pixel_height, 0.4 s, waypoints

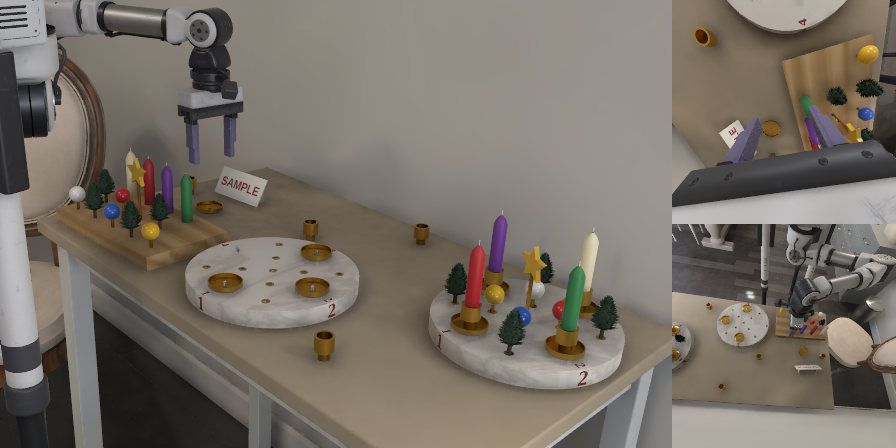R -207 419 1379, 1 100 -1, -72 0 -70, 67. Base. Camera 575, 2 37 93, 100 -5 0

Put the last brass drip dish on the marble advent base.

R208136159500447501500 B500500500
